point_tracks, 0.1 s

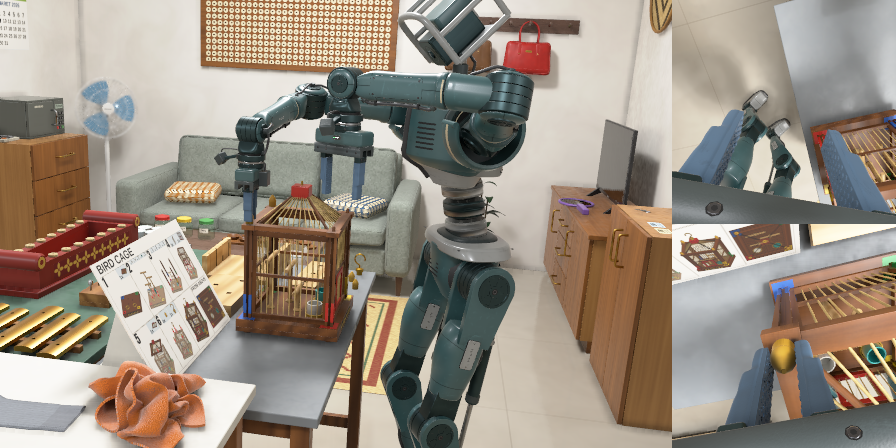R -210 -21 1652, -5 97 24, 17 -23 96, 19. L 11 -66 1338, -5 97 24, -80 -18 57, 64. Base. Camera 689, 5 -97 -24
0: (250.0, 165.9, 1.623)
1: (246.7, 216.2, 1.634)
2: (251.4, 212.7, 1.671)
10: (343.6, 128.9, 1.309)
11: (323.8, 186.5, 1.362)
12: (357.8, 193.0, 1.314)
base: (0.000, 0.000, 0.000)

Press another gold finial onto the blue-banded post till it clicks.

0: (249.7, 170.8, 1.626)
1: (247.8, 220.1, 1.646)
2: (250.2, 218.3, 1.665)
10: (342.8, 129.2, 1.309)
11: (323.1, 186.8, 1.362)
12: (357.1, 193.3, 1.314)
